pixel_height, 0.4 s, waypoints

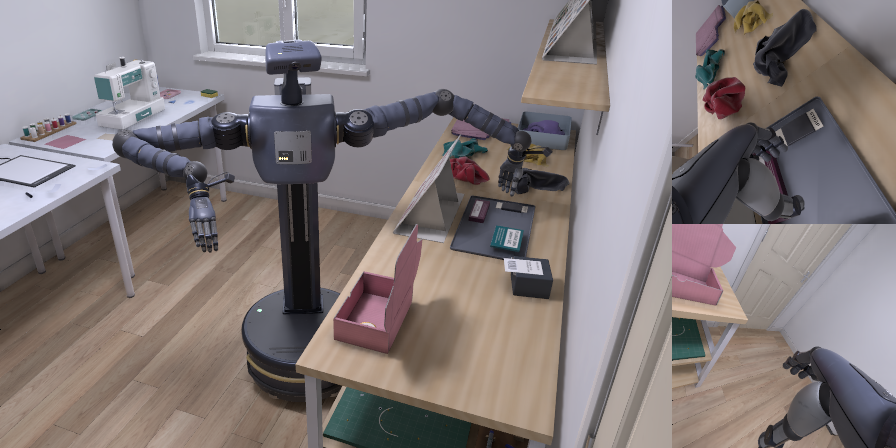R -384 896 1462, 6 98 -20, 29 -21 -93, 90, tips 15 -6 125, 21 100 125, 4 99 125, -13 99 122, -28 100 105. L 660 965 1927, -14 95 -29, -21 -31 -93, 63, tips 15 -8 124, 21 -85 125, 4 -86 125, -12 -86 121, -28 -88 109. Base. Camera 1085, 0 50 87, 100 1 0

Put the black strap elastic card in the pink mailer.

R211241189500500500499t500500500m500500500r500500500l499500500 L513199049532517482501t500500500i500500500m500500500r500500500
